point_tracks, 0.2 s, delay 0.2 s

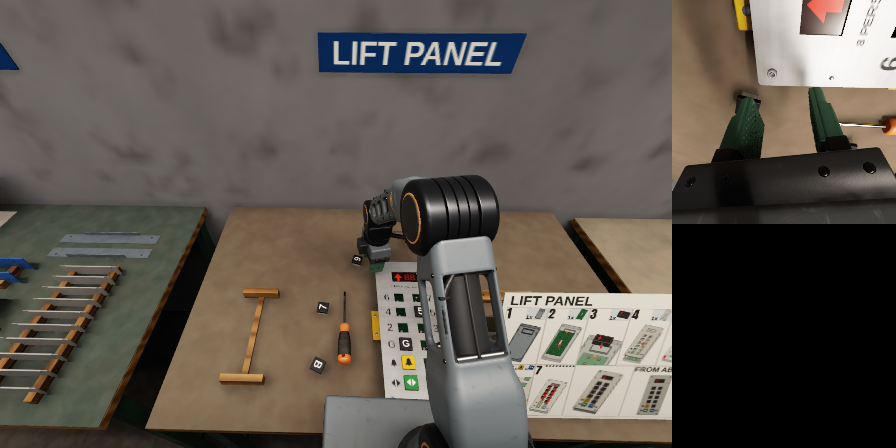R 107 105 848, 1 70 72, 19 70 -69, 46. Base. Camera 758, 0 -70 -72
0: (376.1, 231.4, 0.763)
1: (369.2, 250.9, 0.871)
2: (375.4, 268.9, 0.826)
base: (0.000, 0.000, 0.000)

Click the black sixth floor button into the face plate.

0: (360.4, 219.1, 0.798)
1: (360.3, 239.3, 0.907)
2: (355.2, 255.6, 0.863)
